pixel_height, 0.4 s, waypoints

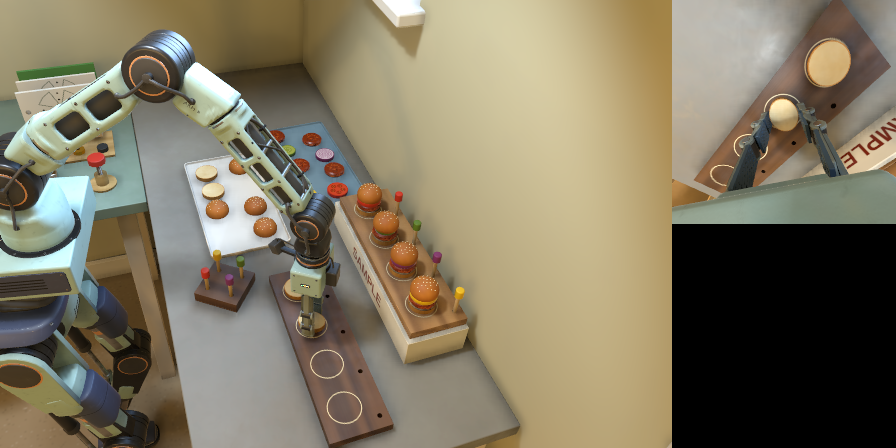R -5 999 775, 1 100 0, 26 0 97, 45. Base. Camera 1044, 3 69 73, 100 -4 0

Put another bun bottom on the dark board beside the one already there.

R311317044500500500524 B500500500
